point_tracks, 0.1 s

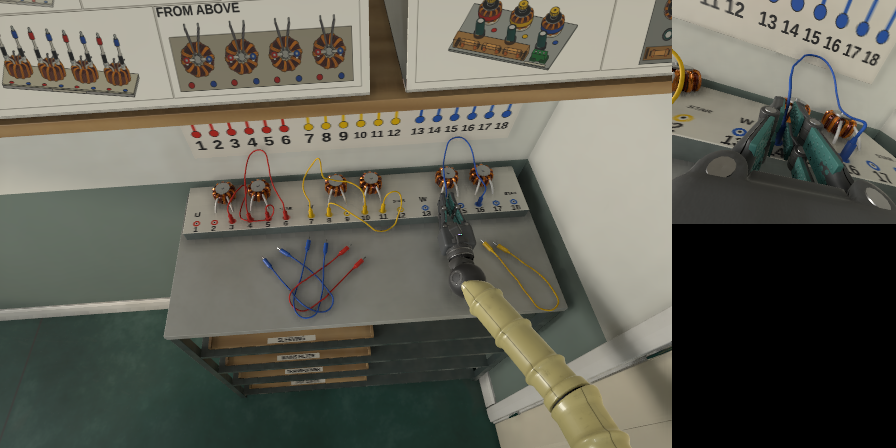R 300 -57 1095, -7 -84 53, 100 -8 1, 11. Base. Camera 965, -3 -54 -84
0: (455.6, 240.2, 1.031)
1: (439.8, 202.4, 1.095)
2: (451.0, 201.5, 1.095)
base: (0.000, 0.000, 0.000)

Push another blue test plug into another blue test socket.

0: (455.6, 240.8, 1.034)
1: (440.3, 203.5, 1.099)
2: (450.1, 202.7, 1.100)
